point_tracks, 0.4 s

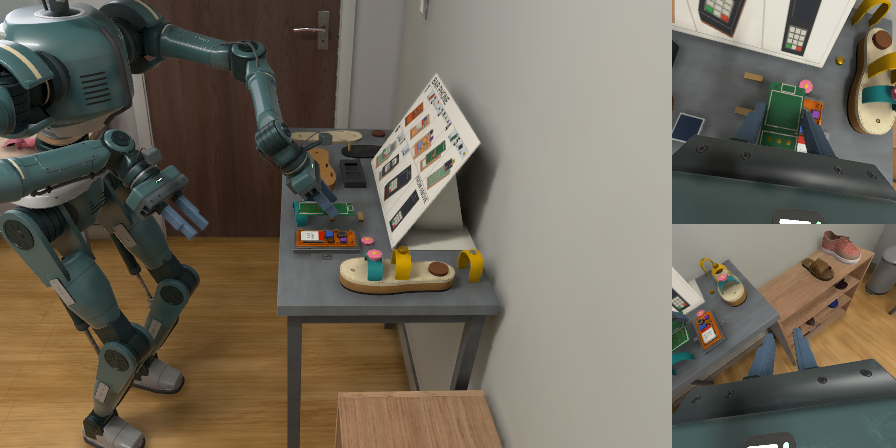R -264 6 1072, 72 70 5, -42 48 -77, 26. L -9 -44 1295, 59 65 48, 6 55 -83, 51. Base. Camera 749, 5 -84 -55
0: (148.0, 181.9, 1.067)
1: (201.9, 220.6, 1.090)
2: (187.2, 232.4, 1.055)
10: (298.4, 166.7, 1.238)
11: (331.8, 212.1, 1.266)
12: (330.1, 195.8, 1.325)
base: (0.000, 0.000, 0.000)

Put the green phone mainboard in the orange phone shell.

0: (148.0, 181.9, 1.067)
1: (201.9, 220.6, 1.090)
2: (187.2, 232.5, 1.055)
10: (297.9, 174.3, 1.217)
11: (331.9, 219.9, 1.246)
12: (330.3, 203.6, 1.303)
